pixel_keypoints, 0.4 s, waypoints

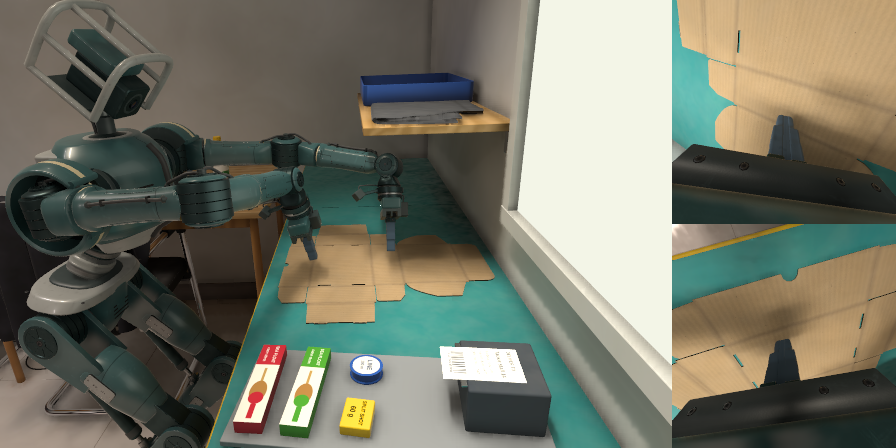R -59 76 1168, 25 83 49, 2 -51 86, 0. L 141 58 1203, 1 100 -7, 5 7 100, 0. Base. Camera 539, -4 -93 -36

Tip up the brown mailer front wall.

R462483500475547500476540500 L553462500553531500554531500 B498499501
